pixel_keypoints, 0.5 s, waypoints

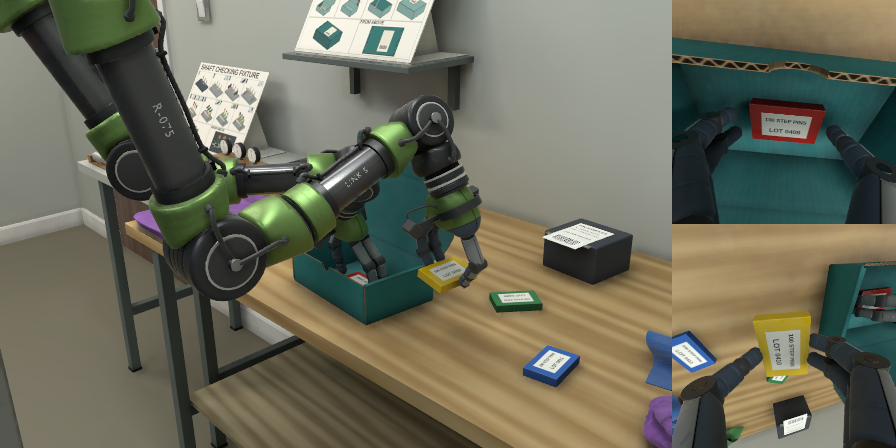R 176 68 1079, 6 78 63, -61 -47 64, 47, tips 0 -32 145, 12 33 146, -12 33 146. L 43 97 1296, 22 87 44, -57 -25 78, 96, tips 0 56 145, 12 -59 146, -12 -55 147. Base. Camera 575, -4 -94 -35

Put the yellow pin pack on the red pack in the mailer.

R597463530607567532584542523t500510498i500495500m500489498 L479415512495504484517503490t500486497i500515499m500512498 B500500500
